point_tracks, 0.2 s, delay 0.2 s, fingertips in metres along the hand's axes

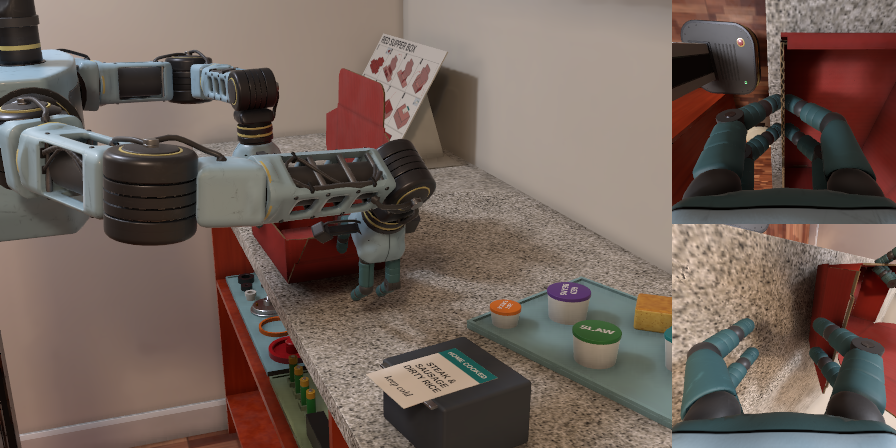R 37 61 1152, -18 53 83, -26 -84 48, 60, tips 19 -38 131, 19 38 131, -19 38 131, -19 -38 131. L -130 -13 1416, 3 94 33, 95 -13 28, 0, tips 19 5 130, 19 -7 130, -19 -7 131, -19 5 131. Base. Camera 1389, -3 -94 -33
0: (380.1, 220.7, 1.053)
1: (369.0, 291.0, 1.133)
2: (353.4, 242.0, 1.171)
3 thumb: (0.019, -0.038, 0.131)
4 index: (0.019, 0.038, 0.131)
5 middle: (-0.019, 0.038, 0.131)
6 ring: (-0.019, -0.038, 0.131)
10: (255.2, 147.8, 1.376)
11: (265.4, 214.5, 1.419)
12: (254.1, 216.0, 1.413)
13 thumb: (0.019, 0.005, 0.130)
14 index: (0.019, -0.007, 0.130)
15 middle: (-0.019, -0.007, 0.131)
16 ring: (-0.019, 0.005, 0.131)
base: (0.000, 0.000, 0.000)

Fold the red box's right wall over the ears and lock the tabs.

0: (363.2, 182.1, 1.095)
1: (353.5, 252.6, 1.175)
2: (338.9, 205.9, 1.214)
3 thumb: (0.019, -0.039, 0.131)
4 index: (0.019, 0.039, 0.131)
10: (255.1, 147.7, 1.376)
11: (265.4, 214.4, 1.419)
12: (254.1, 215.9, 1.413)
13 thumb: (0.019, -0.018, 0.116)
14 index: (0.019, 0.028, 0.102)
15 middle: (-0.019, 0.029, 0.101)
16 ring: (-0.019, -0.031, 0.101)
